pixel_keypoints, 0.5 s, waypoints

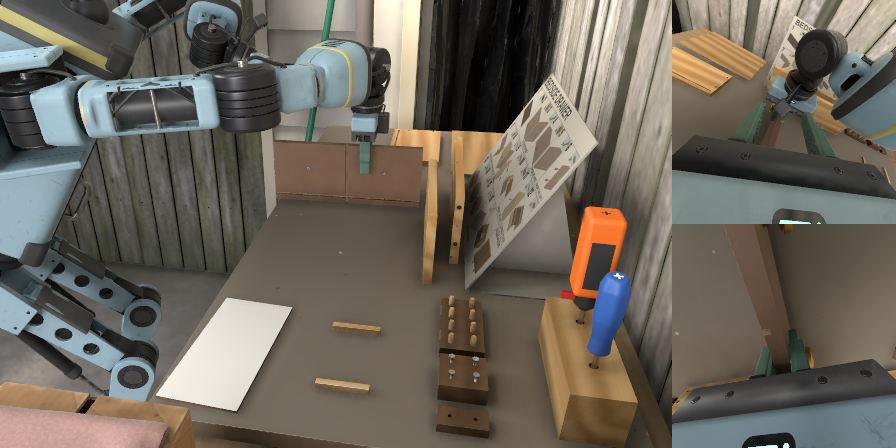R 62 -120 1186, 1 88 47, 16 -47 87, 15. L -56 -275 1143, 93 35 11, 1 29 -96, 52. Base. Camera 551, 0 -89 -46

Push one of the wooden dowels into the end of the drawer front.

R529329500528415506530410495 L412334537463369526471353520
